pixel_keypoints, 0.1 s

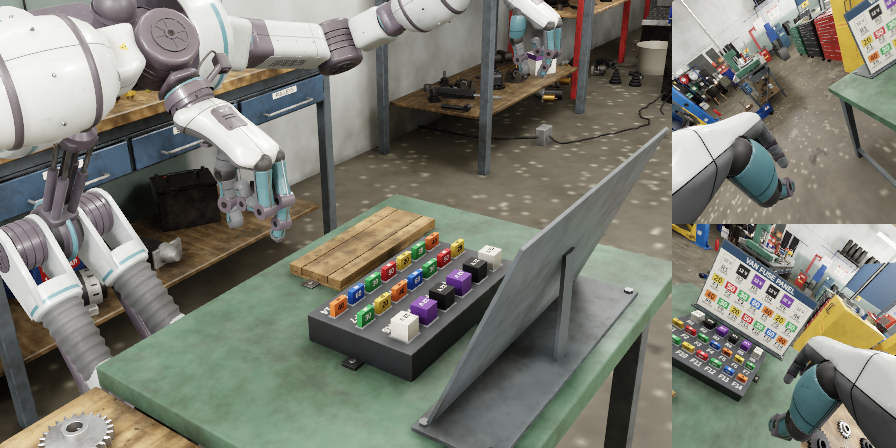R -107 -4 1013, 6 91 42, 77 22 -60, 36, tips 21 20 153, 21 97 154, 9 55 92. L 428 -338 1647, 5 91 41, -78 -22 59, 8, tips 21 -38 153, 24 -78 155, 9 -55 92. Base. Camera 620, -5 -91 -42

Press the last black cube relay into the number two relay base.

R386360488383485487410497490t500500500i500500500m500500500 L698181500691265499700267501t500500499i500500500m500500499 B500500500
